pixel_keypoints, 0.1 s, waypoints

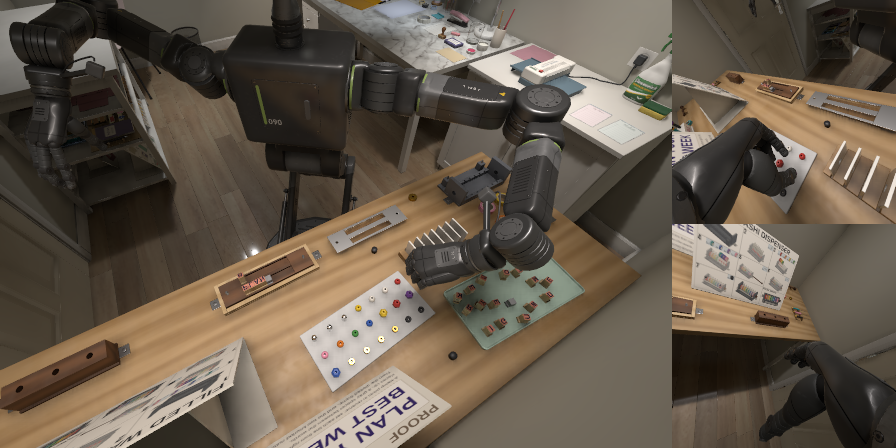R -547 -131 656, 0 59 81, -15 80 -58, 96, tips 15 -12 123, 21 106 124, 4 106 125, -13 107 122, -28 104 102. L 186 99 655, 0 43 90, 100 0 0, 9, tips 15 -30 124, 15 -65 125, 6 -43 74, -10 -40 66, -21 -39 59. Base. Camera 694, 0 -59 -81

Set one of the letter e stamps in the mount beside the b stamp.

R207337501267384500233437500t500500500i500500500r500500500 L665552519638574520629578514t500500500i500500500m500500500r500500500l500500499 B500501500
